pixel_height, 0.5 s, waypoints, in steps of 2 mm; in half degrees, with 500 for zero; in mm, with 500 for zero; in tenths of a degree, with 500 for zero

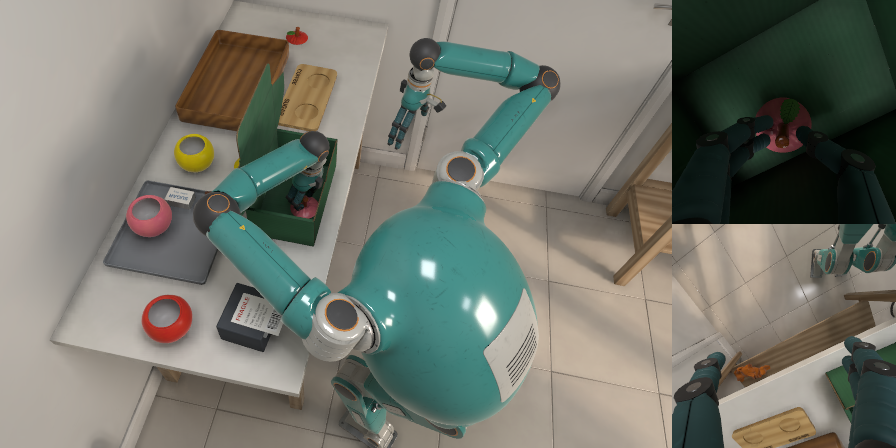R 231 1011 1015, 0 100 1, -61 0 -79, 126, tips 0 -75 146, 12 74 147, -12 74 147. L -50 1142 867, -12 99 11, 67 0 75, 26, tips 0 22 146, 12 -20 146, -12 -22 147. Base. Camera 1968, 3 82 57, 100 -3 0

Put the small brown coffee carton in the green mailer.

L302186437499499500529t500518500i500481500m500484500 B500500500
